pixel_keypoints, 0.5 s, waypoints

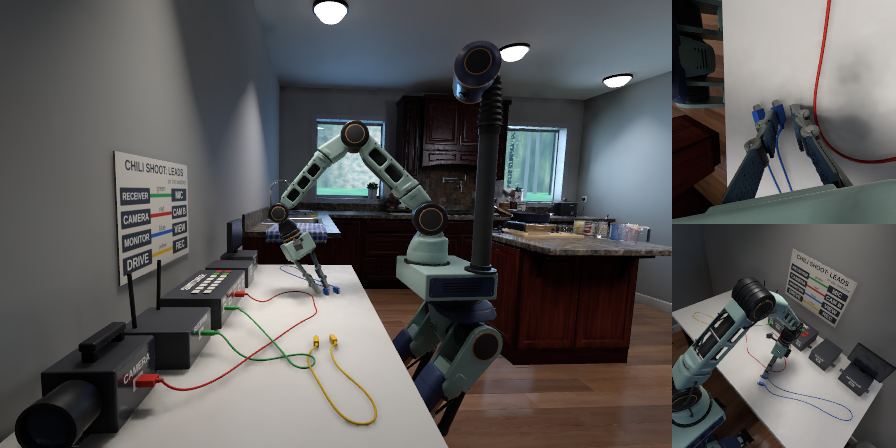R -54 207 1127, 48 87 13, -78 48 -41, 22. Base. Camera 352, 2 -100 -10

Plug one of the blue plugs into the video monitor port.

R469544505489585503482594507 B500500500
